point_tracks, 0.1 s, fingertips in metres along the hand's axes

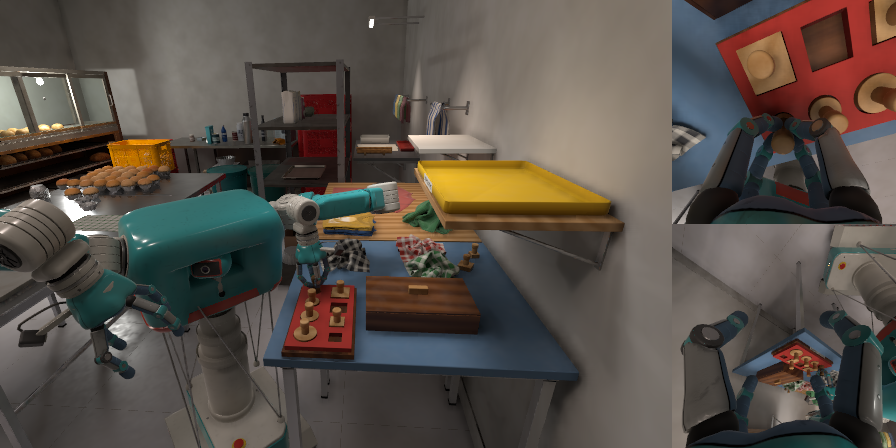R -293 175 532, 38 76 53, 5 -59 81, 100, tips 0 -57 123, 56 0 123, 0 56 123, -56 0 123. L -56 163 956, 14 93 35, 34 29 -89, 12, tips 0 10 123, 11 0 122, 0 -16 122, -15 0 122. Base. Camera 567, -2 -93 -38
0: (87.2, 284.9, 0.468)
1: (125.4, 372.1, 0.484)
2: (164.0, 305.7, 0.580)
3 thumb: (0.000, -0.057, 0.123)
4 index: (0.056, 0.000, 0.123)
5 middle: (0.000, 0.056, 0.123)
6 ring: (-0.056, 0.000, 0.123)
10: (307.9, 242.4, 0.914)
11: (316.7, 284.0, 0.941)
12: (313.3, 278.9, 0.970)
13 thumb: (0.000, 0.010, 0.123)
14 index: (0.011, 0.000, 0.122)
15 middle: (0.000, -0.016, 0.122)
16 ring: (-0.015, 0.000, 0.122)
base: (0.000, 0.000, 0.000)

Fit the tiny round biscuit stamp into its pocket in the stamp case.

0: (87.2, 284.9, 0.468)
1: (125.3, 372.3, 0.483)
2: (164.1, 305.7, 0.580)
4 index: (0.057, 0.000, 0.123)
5 middle: (0.000, 0.057, 0.123)
6 ring: (-0.057, 0.000, 0.123)
10: (307.8, 243.5, 0.916)
11: (315.9, 284.0, 0.949)
12: (313.9, 280.8, 0.967)
13 thumb: (0.000, 0.002, 0.119)
14 index: (0.003, -0.002, 0.118)
15 middle: (0.000, 0.000, 0.114)
16 ring: (-0.001, -0.002, 0.115)
